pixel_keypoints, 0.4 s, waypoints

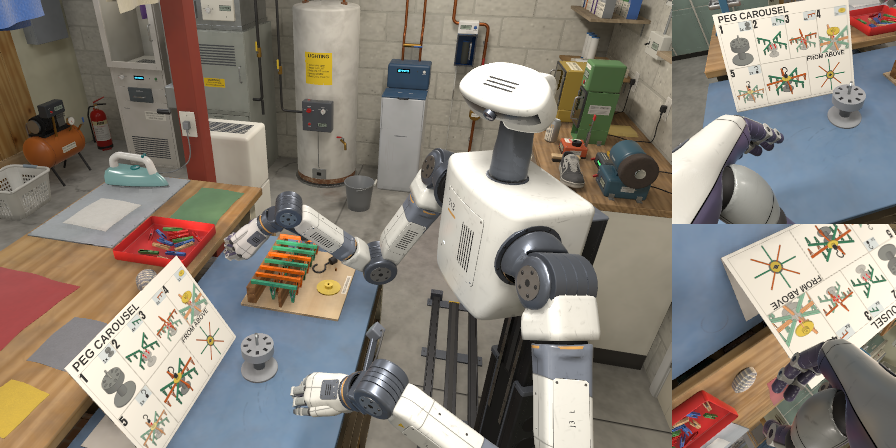R -278 53 1346, -63 -4 78, -44 84 -32, 26, tips 15 26 124, 24 67 125, 6 67 125, -10 41 66, -22 39 59. L -13 341 975, 8 50 87, 99 8 -14, 96, tips 15 12 123, 21 -106 124, 4 -106 125, -13 -107 122, -28 -104 102. Base. Camera 1016, 1 -86 -51

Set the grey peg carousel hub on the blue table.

R429560475407580466404599459t500500500i500499500r500499500l500500500 L487732500 B500499500
